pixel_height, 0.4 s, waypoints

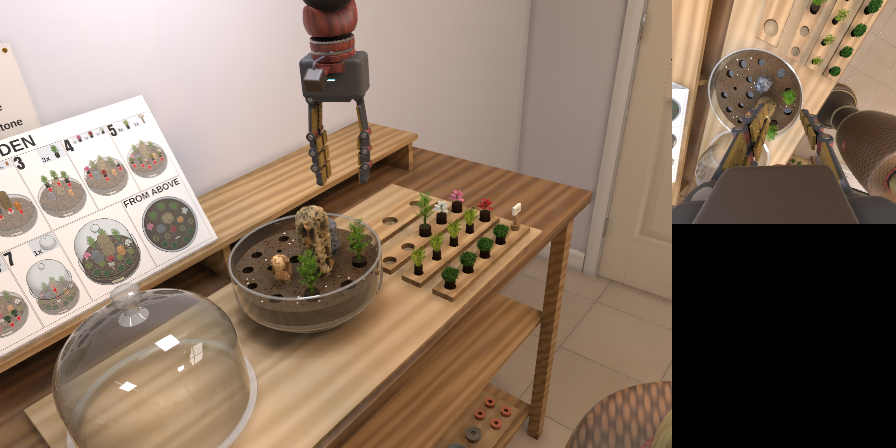R -23 369 793, -1 100 -1, 96 1 -28, 52. Camera 644, -5 51 86, 100 9 0

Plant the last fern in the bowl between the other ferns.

R398164217501488499500
